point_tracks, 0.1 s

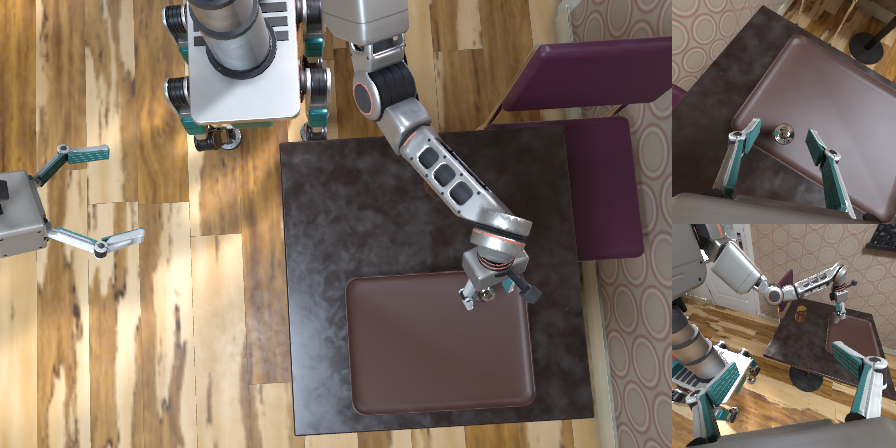R -320 -49 756, 79 -23 57, 47 82 -31, 144. L 313 142 1021, 18 49 85, -92 40 -3, 77. Camera 1125, -1 -9 -100
0: (35.5, 207.8, 0.687)
1: (107.0, 148.9, 0.781)
2: (143.6, 235.7, 0.730)
10: (492.0, 267.8, 0.919)
11: (465.6, 301.7, 1.020)
12: (508.6, 282.6, 1.023)

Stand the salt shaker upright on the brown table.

0: (35.6, 207.8, 0.687)
1: (107.1, 148.8, 0.781)
2: (143.7, 235.6, 0.730)
10: (492.1, 267.8, 0.919)
11: (474.5, 297.7, 1.020)
12: (499.9, 286.5, 1.022)
